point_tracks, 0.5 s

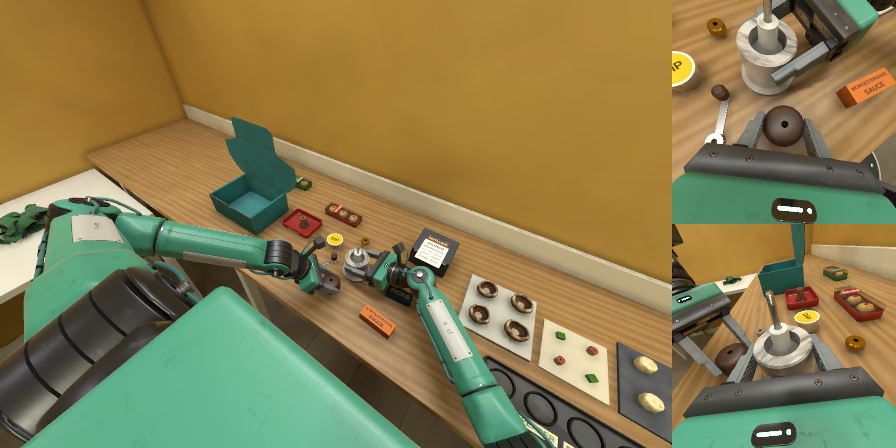R 62 112 785, -79 -21 57, 57 -57 58, 73. L -15 174 758, 63 44 65, 25 67 -70, 55. Base. Head 37 44. Camera 689, 0 -71 -70
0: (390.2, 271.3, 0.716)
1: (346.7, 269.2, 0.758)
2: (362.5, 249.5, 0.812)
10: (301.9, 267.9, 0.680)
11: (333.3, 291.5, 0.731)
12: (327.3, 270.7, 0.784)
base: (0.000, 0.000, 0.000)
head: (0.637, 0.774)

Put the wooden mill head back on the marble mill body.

0: (390.3, 271.2, 0.715)
1: (347.5, 268.1, 0.759)
2: (361.9, 250.1, 0.808)
10: (302.2, 242.2, 0.610)
11: (336.6, 267.9, 0.666)
12: (329.9, 249.4, 0.712)
